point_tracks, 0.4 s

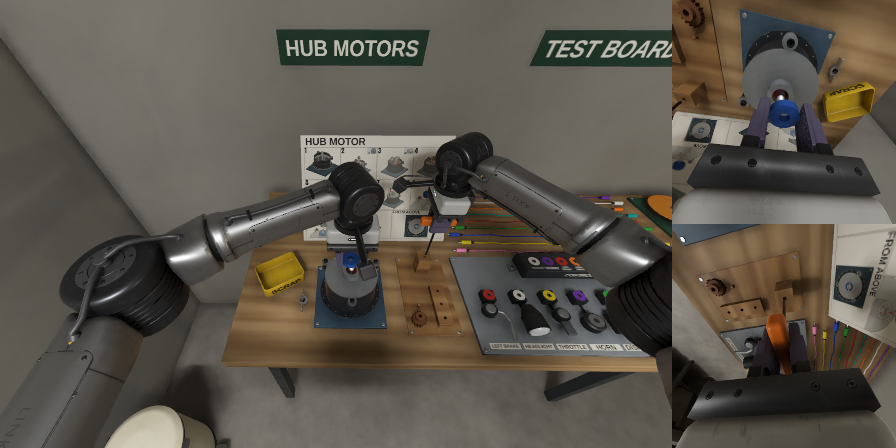R 230 0 602, 0 70 71, 2 -71 70, 15. L 31 69 550, 0 70 71, -100 -1 1, 34. Base. Head 0 46. Camera 613, 0 -70 -72
0: (453.1, 179.8, 0.517)
1: (438.2, 228.7, 0.589)
2: (434.4, 217.7, 0.614)
10: (352.5, 214.2, 0.465)
11: (336.8, 256.0, 0.550)
12: (362.8, 256.2, 0.550)
base: (0.000, 0.000, 0.000)
head: (0.000, 0.801)

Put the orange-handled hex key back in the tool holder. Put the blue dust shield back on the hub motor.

0: (451.8, 181.9, 0.520)
1: (436.4, 227.8, 0.599)
2: (434.2, 221.4, 0.613)
10: (354.1, 217.6, 0.479)
11: (346.5, 257.7, 0.565)
12: (355.9, 257.8, 0.565)
